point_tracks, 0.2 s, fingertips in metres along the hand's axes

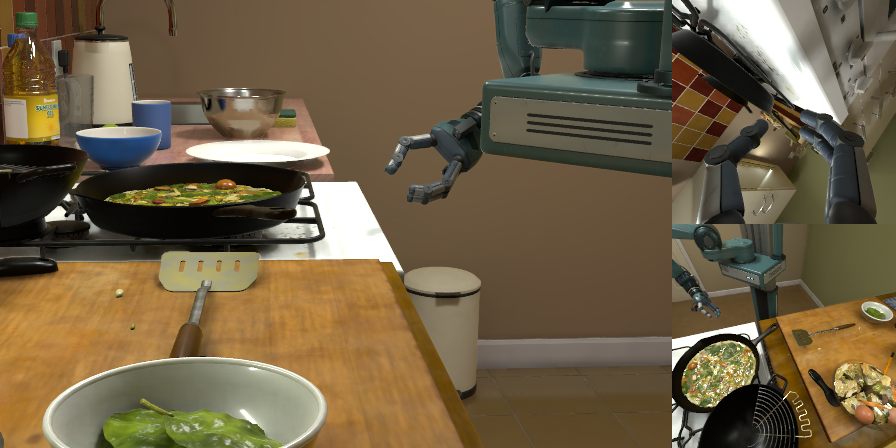R 95 -61 1334, -78 53 -34, 62 71 -32, 31, tips 0 -23 122, 10 23 123, -10 22 123. Camera 1212, 1 -97 -22
0: (468.5, 134.8, 1.375)
1: (392.2, 165.2, 1.342)
2: (416.5, 191.6, 1.326)
3 thumb: (0.000, -0.023, 0.122)
4 index: (0.010, 0.023, 0.123)
5 middle: (-0.010, 0.022, 0.123)

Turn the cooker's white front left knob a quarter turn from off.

0: (488.7, 165.7, 1.393)
1: (408.4, 190.7, 1.375)
2: (429.1, 213.4, 1.345)
4 index: (0.010, 0.022, 0.123)
5 middle: (-0.010, 0.023, 0.123)
